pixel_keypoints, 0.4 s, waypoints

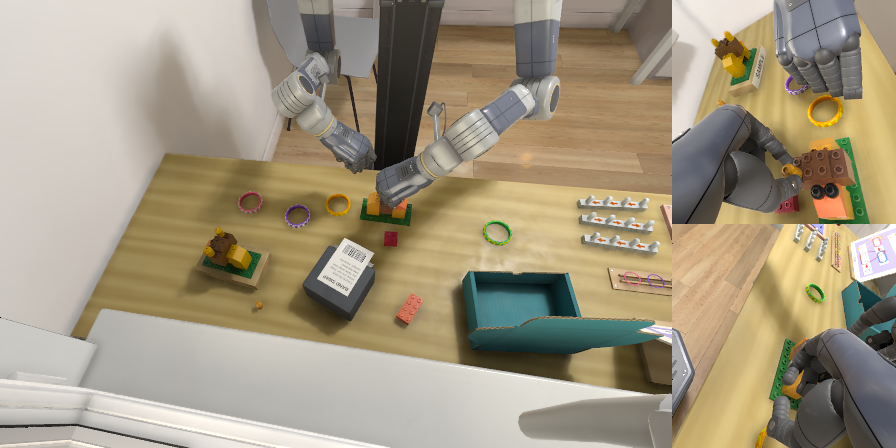R 45 -146 842, 8 47 88, 95 22 -20, 5, tips 17 33 106, 18 61 108, 6 43 74, -10 40 66, -21 39 60. L 125 -62 775, 4 41 91, 99 -15 3, 3, tips 16 -34 125, 16 -59 126, 7 -45 63, -10 -43 56, -22 -42 51. Base. Camera 1521, -7 -49 -87

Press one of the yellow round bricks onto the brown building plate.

R515359500513409499521411501t500500501i500500500m500500500l500500499 L560410497557456496551457496t501482494i503518493m500500500r500500500l500500500 B500500500
